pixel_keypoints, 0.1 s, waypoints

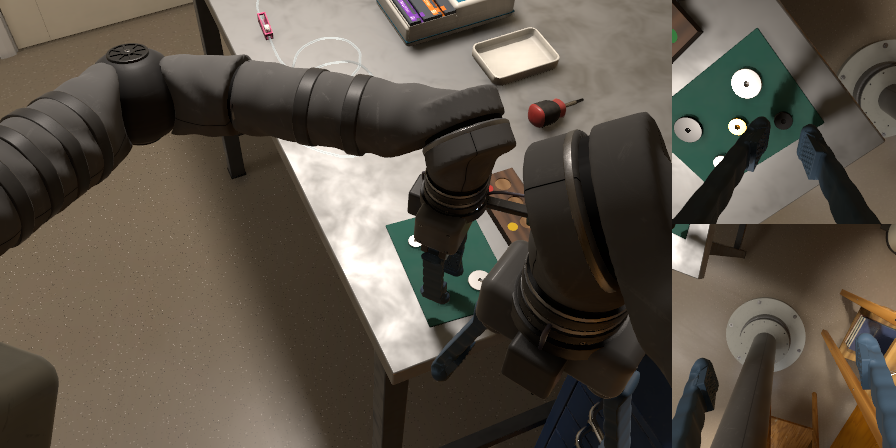R 144 140 602, 3 60 80, 79 47 -38, 124. L 126 63 944, 3 60 80, -47 72 -52, 26. Camera 847, -3 -60 -80

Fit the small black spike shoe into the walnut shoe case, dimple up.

R719660500 L612500517595611515610568515
